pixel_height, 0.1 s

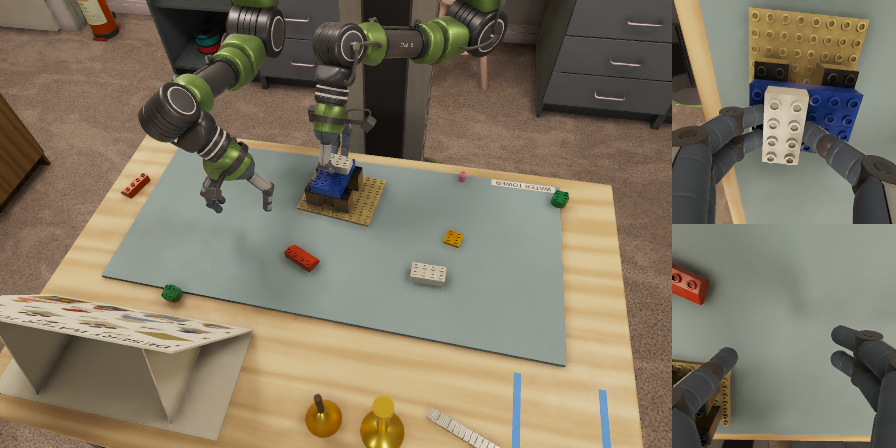R -229 720 602, 0 100 0, -99 0 12, 78, tips 0 -48 145, 12 47 146, -12 47 146. L -48 717 705, 1 100 3, -35 3 -94, 25, tips 0 21 143, 12 -21 146, -12 -21 146. Base. Camera 816, -5 80 60, 100 6 0

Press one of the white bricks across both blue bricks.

R241203096500500500501t500500500i500500500m500500500 L335164085503500498485t500470485i500527489m500527489 B500500500
